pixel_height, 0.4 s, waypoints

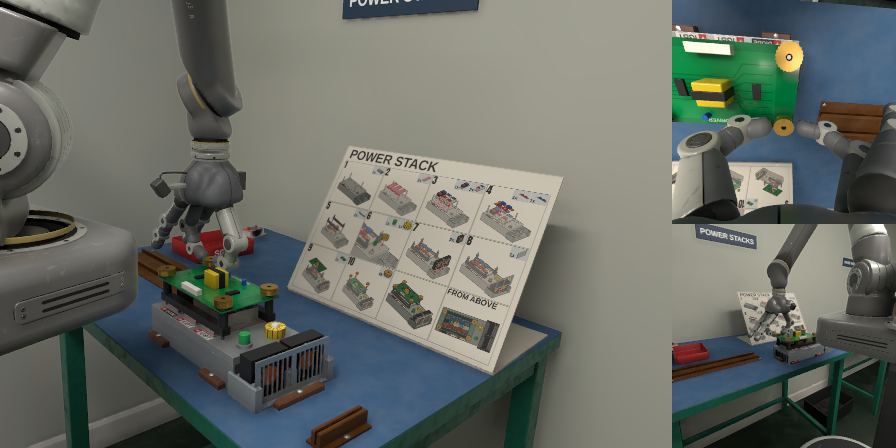R -193 288 858, 0 100 0, -71 0 70, 29, tips 0 -28 158, 30 124 157, 0 25 160, -30 124 157. Base. Camera 391, 1 24 97, 100 -6 0

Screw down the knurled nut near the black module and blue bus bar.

R210263102500398500489t500502499i500499501m500498499r500500500 B500500500
